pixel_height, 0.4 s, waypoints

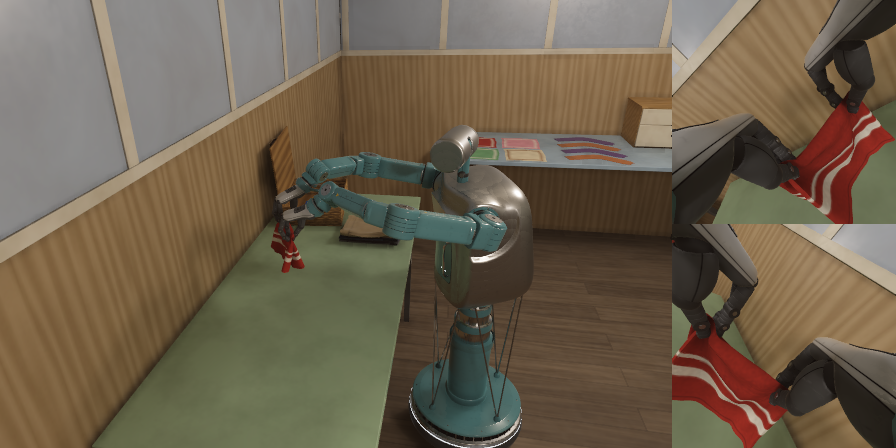R -217 752 1620, -22 97 -10, -92 -24 -32, 0, tips 14 34 124, 21 48 125, 9 51 125. L -181 754 1498, -25 96 10, 97 25 5, 0, tips 16 -36 125, 21 -50 126, 4 -51 123. Base. Camera 1040, -1 43 90, 100 3 0

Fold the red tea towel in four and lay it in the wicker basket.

R279218294499512504499t506540480i497475486m497488494 L282235292499511504500t504461479i496528485m501507496 B500500500
